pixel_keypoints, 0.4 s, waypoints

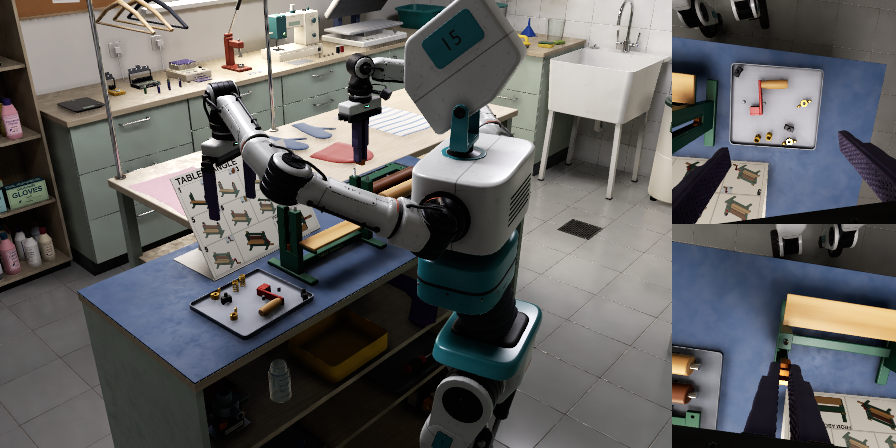R 69 -191 1880, 2 90 43, -70 32 -64, 11. L -242 -48 1550, 2 90 44, -49 39 -78, 128. Base. Camera 922, -2 -90 -44

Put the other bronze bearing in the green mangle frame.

R523340501526399499520402503 L392396500377486500415452500 B500500501
